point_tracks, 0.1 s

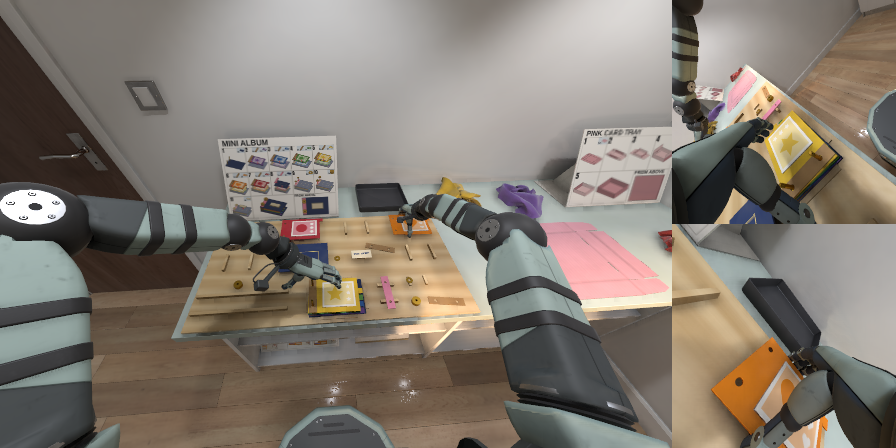R 258 1 840, 0 69 72, -7 -72 69, 81, tips 13 -19 99, 18 93 102, 3 87 105, -11 89 102. L -63 170 591, -2 76 65, -100 2 -5, 81, tips 13 31 89, 17 -110 89, 3 -110 91, -11 -108 89. Base. Camera 615, 0 -71 -71
0: (411.7, 198.6, 0.753)
1: (407.7, 233.3, 0.805)
2: (400.0, 213.8, 0.874)
3: (0.013, -0.019, 0.099)
4: (0.018, 0.093, 0.102)
5: (0.003, 0.087, 0.105)
6: (-0.011, 0.089, 0.102)
10: (308.2, 257.6, 0.512)
11: (291.8, 288.1, 0.588)
12: (330.1, 286.7, 0.593)
13: (0.013, 0.031, 0.089)
14: (0.017, -0.110, 0.089)
15: (0.003, -0.110, 0.091)
16: (-0.011, -0.108, 0.089)
base: (0.000, 0.000, 0.000)

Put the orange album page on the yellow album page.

0: (411.7, 198.6, 0.753)
1: (407.7, 233.3, 0.805)
2: (400.0, 213.9, 0.875)
3: (0.012, -0.015, 0.100)
4: (0.018, 0.092, 0.102)
5: (0.003, 0.082, 0.106)
6: (-0.010, 0.086, 0.103)
10: (307.9, 257.1, 0.514)
11: (291.5, 287.8, 0.589)
12: (329.8, 286.0, 0.595)
13: (0.012, 0.029, 0.090)
14: (0.017, -0.109, 0.091)
15: (0.003, -0.109, 0.093)
16: (-0.011, -0.108, 0.090)
